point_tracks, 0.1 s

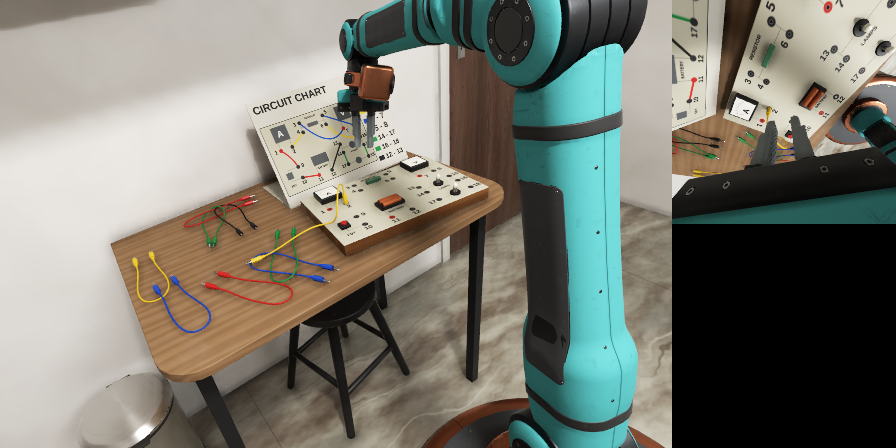R 67 -195 986, 5 93 36, 92 10 -37, 20. Base. Camera 1298, -15 -84 -52
0: (361.8, 88.6, 0.943)
1: (355.1, 141.0, 0.994)
2: (371.0, 141.4, 0.979)
base: (0.000, 0.000, 0.000)

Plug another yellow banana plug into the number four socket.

0: (359.9, 86.5, 0.939)
1: (355.0, 139.2, 0.992)
2: (371.1, 139.0, 0.978)
